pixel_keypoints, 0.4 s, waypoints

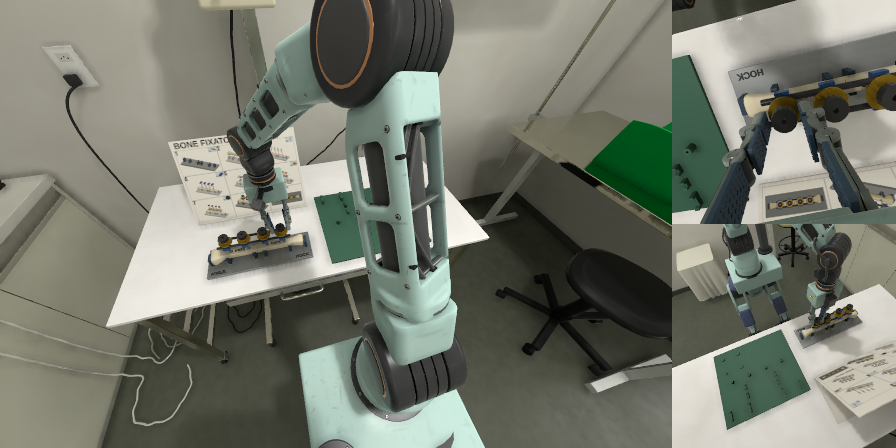R -173 3 682, 2 64 77, -96 23 -17, 36. Base. Camera 1422, 0 -64 -76

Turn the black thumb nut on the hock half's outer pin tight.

R433457500450496502436504498
